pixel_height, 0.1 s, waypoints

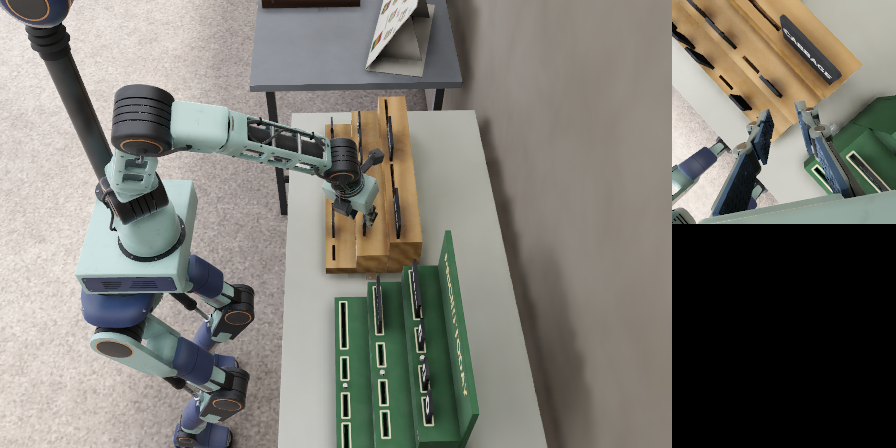R 43 1107 884, 16 94 31, 88 0 -47, 32. Base. Camera 1310, -1 79 61, 100 1 0

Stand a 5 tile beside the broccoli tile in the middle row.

R355199195500517500505 B500500500
